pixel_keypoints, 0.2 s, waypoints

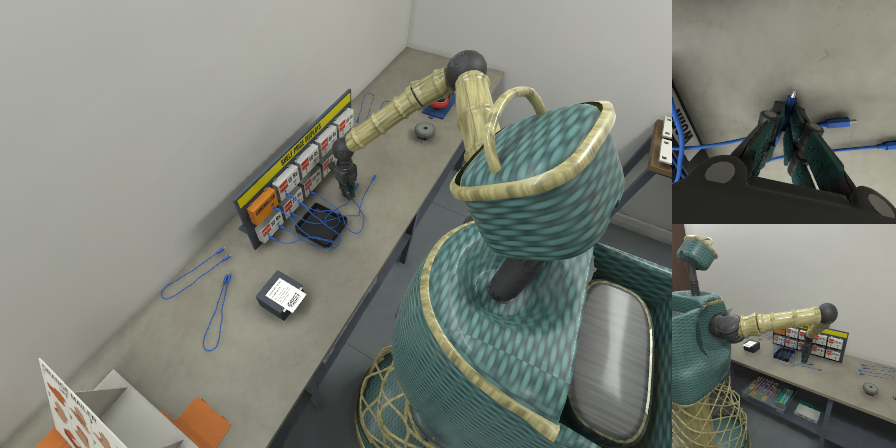R 52 -132 1447, 11 65 75, 79 -52 34, 11. Base. Camera 1912, -4 -59 -81

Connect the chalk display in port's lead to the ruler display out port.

R509421500509454502513451499 B500500500
